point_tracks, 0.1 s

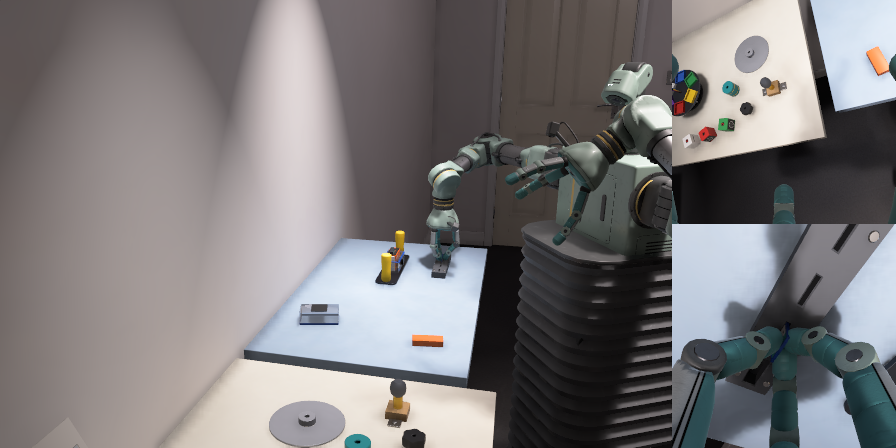R 320 95 1913, 1 96 29, -96 -7 27, 1, tips 0 -10 147, 7 4 147, -7 5 147. L 362 -38 1170, -76 60 23, 7 -27 96, 142, tips 0 82 147, 71 -41 147, -71 -41 147. Base. Camera 1483, -1 -96 -29
0: (441.9, 216.3, 1.879)
1: (444.0, 254.6, 1.910)
2: (437.0, 254.0, 1.916)
3: (0.000, -0.010, 0.147)
4: (0.007, 0.004, 0.147)
5: (-0.007, 0.005, 0.147)
10: (585.3, 162.2, 1.143)
11: (520.8, 192.8, 1.248)
12: (540.8, 213.9, 1.092)
13: (0.000, 0.082, 0.147)
14: (0.071, -0.041, 0.147)
15: (-0.071, -0.041, 0.147)
base: (0.000, 0.000, 0.000)

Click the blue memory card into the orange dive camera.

0: (442.0, 216.2, 1.879)
1: (443.8, 254.5, 1.910)
2: (437.2, 254.0, 1.916)
3: (0.000, -0.004, 0.144)
4: (0.001, -0.001, 0.144)
5: (-0.002, 0.001, 0.144)
10: (585.3, 162.2, 1.143)
11: (520.8, 192.8, 1.248)
12: (540.9, 213.9, 1.092)
